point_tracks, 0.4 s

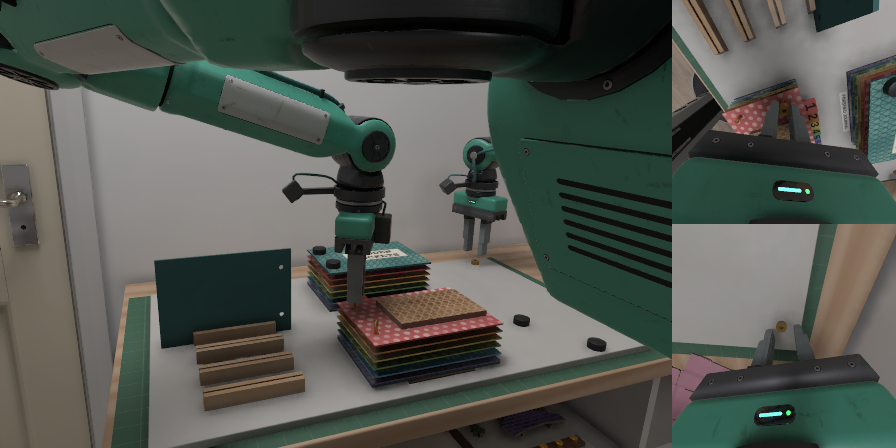R 310 53 1072, -2 97 25, -57 -22 79, 29. L 28 95 686, -2 97 26, 17 -25 95, 16. Base. Camera 1211, 2 -97 -26
0: (479.3, 193.7, 1.043)
1: (482.9, 249.4, 1.053)
2: (465.5, 243.8, 1.092)
10: (357.8, 207.9, 0.655)
11: (356.5, 285.0, 0.704)
12: (353.1, 294.6, 0.669)
base: (0.000, 0.000, 0.000)

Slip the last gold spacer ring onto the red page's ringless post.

0: (479.2, 193.6, 1.043)
1: (482.8, 249.3, 1.053)
2: (465.3, 243.8, 1.092)
10: (357.4, 214.6, 0.657)
11: (356.1, 291.5, 0.703)
12: (353.1, 300.3, 0.673)
